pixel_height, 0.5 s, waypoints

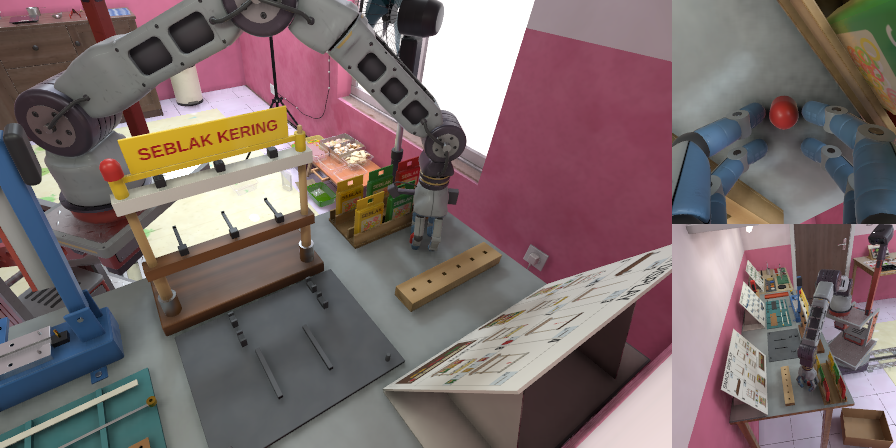R 206 557 624, 3 100 0, 15 0 99, 31, tips 18 -23 147, 18 23 147, -18 23 146, -18 -24 146. Base. Camera 572, 1 64 77, 100 -1 0

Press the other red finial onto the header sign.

R423236016500500500489t500505500i500495500m500495500r500505500
